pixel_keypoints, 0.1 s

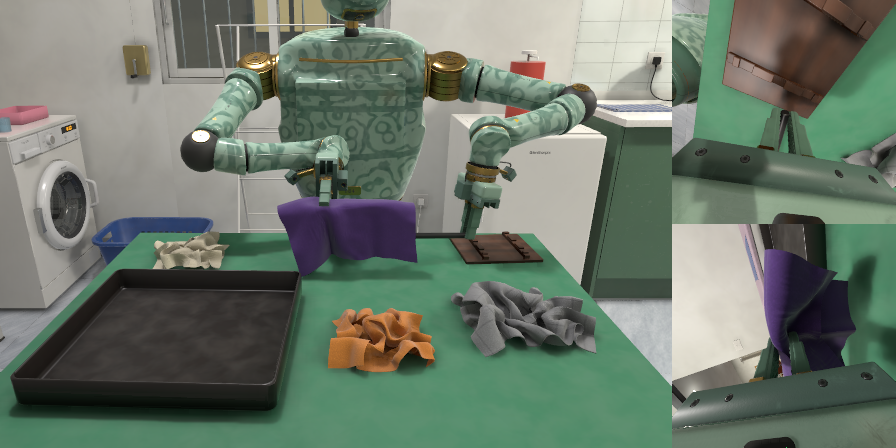R -23 -36 1045, -4 62 -78, 1 79 62, 15. L 292 18 1142, -13 94 32, 26 34 -90, 12. Base. Camera 479, -1 -93 -36

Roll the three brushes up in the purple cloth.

R493411497489456505490472503 L651431494642513498635507492 B500500500
